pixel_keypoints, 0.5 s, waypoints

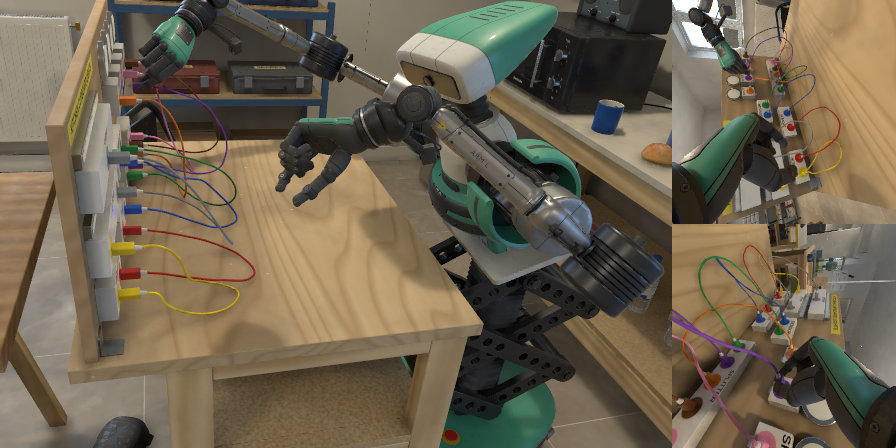R -365 -269 1121, -77 63 13, 27 50 -82, 1, tips 15 36 125, 16 59 126, 7 45 63, -10 43 56, -22 42 51. L -65 -49 854, -63 77 -2, 57 45 -69, 18, tips 15 -24 124, 15 -70 125, 6 -44 74, -10 -40 66, -22 -39 60. Base. Camera 569, 9 -86 -50

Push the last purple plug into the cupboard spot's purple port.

R354227499308287497308291501t501508498i501492497r500500500l501499500 L507354500461456502449442498t500501500i500500500m500500500r500500499l500500500 B500500500
